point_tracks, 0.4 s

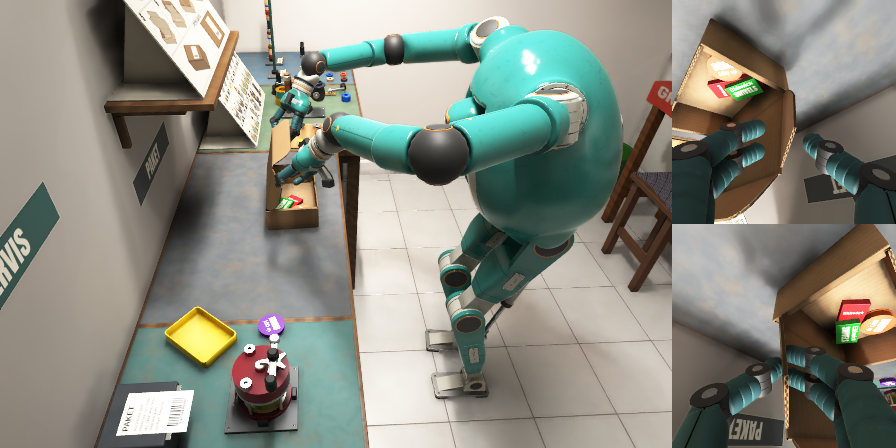R -169 -252 1388, -45 88 16, 79 47 -39, 0, tips 0 -8 144, 12 7 146, -12 6 146. L -118 -108 1157, -54 38 75, -68 33 -66, 33, tips 0 26 146, 12 -25 147, -12 -25 146. Base. Camera 838, 0 -77 -63
0: (295.4, 100.1, 1.370)
1: (275.3, 136.2, 1.392)
2: (280.3, 138.9, 1.384)
3: (0.000, -0.008, 0.144)
4: (0.012, 0.007, 0.146)
5: (-0.012, 0.006, 0.146)
10: (311.7, 155.2, 1.067)
11: (278.9, 181.8, 1.139)
12: (295.0, 176.1, 1.174)
13: (0.000, 0.026, 0.146)
14: (0.012, -0.025, 0.147)
15: (-0.012, -0.025, 0.146)
base: (0.000, 0.000, 0.000)

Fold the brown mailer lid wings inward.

0: (295.4, 100.1, 1.370)
1: (275.2, 136.2, 1.392)
2: (280.3, 138.9, 1.384)
3: (0.000, 0.011, 0.135)
4: (0.012, -0.007, 0.139)
5: (-0.012, -0.008, 0.139)
10: (300.7, 164.8, 1.081)
11: (269.5, 188.4, 1.159)
12: (287.6, 184.8, 1.191)
15: (-0.012, -0.025, 0.147)
